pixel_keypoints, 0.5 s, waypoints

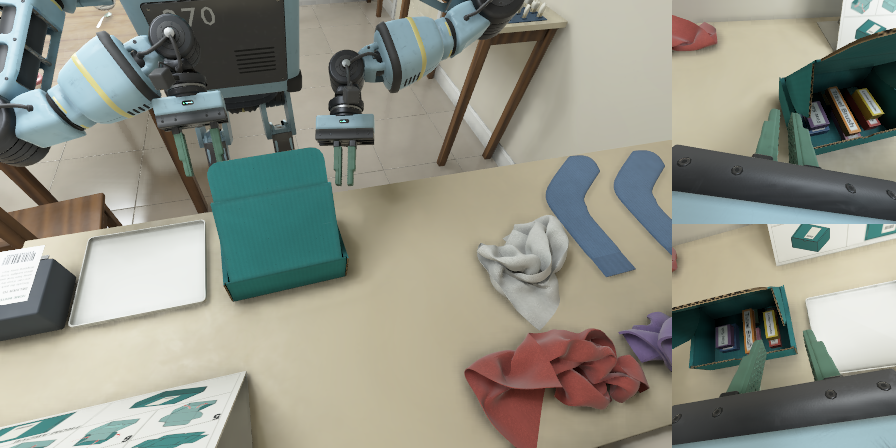R -233 -101 612, 17 97 16, -96 20 -17, 44. L 17 -87 667, -2 100 -5, -99 -1 15, 12. Base. Camera 627, 2 -59 -80

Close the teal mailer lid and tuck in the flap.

R355267287398384382357395381 L546343408525438461537443453 B500500500
